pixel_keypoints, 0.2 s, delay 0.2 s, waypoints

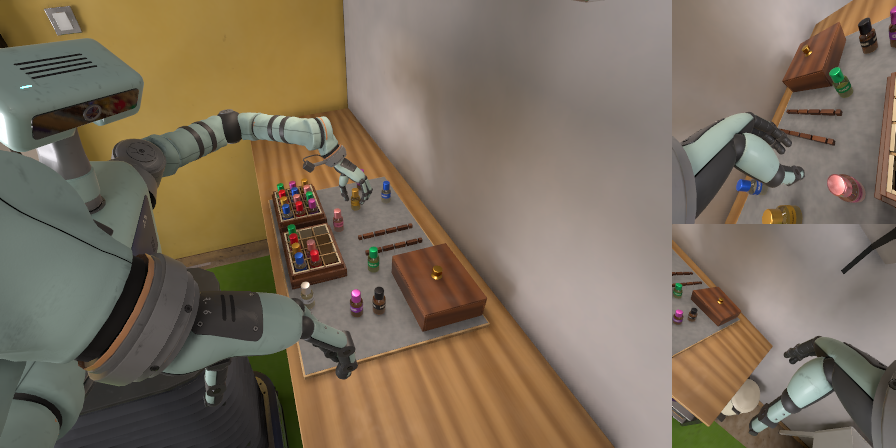R -45 119 278, 7 77 64, 96 -22 16, 81, tips 13 -10 103, 18 89 104, 3 90 105. L 50 -69 970, 6 77 63, -95 -15 27, 30, tips 13 -18 105, 18 -61 106, 3 -60 106. Base. Camera 685, -7 -77 -64

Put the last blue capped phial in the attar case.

R405570499376754499503698500 L538381559528435555548439554t500501500i500499500m500500500 B500500500
